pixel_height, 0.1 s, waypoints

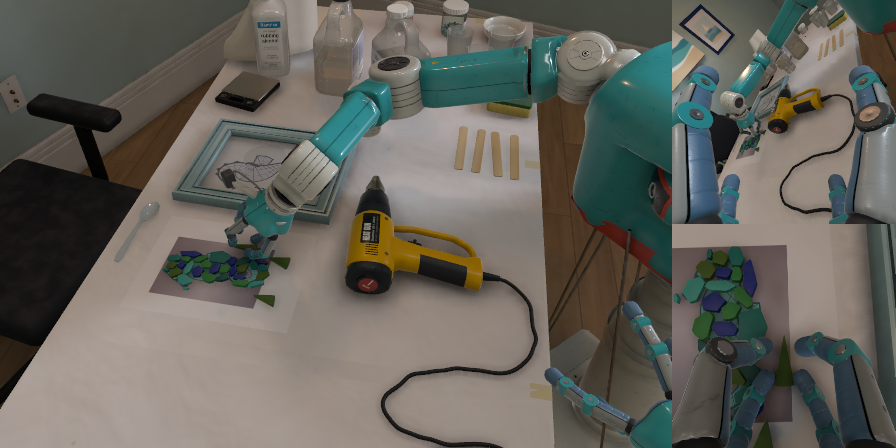R -169 755 737, -56 82 13, 73 41 55, 30, tips 0 -22 123, 21 0 123, 0 21 123, -21 0 123. L 291 568 365, -27 15 95, 96 3 27, 126, tips 0 73 123, 73 0 123, 0 -73 123, -73 0 123. Camera 778, -1 70 72, 100 1 0

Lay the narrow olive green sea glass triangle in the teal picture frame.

R244239022500499501501t500500499i501500500m500501500r499500500 L615360211500500500500
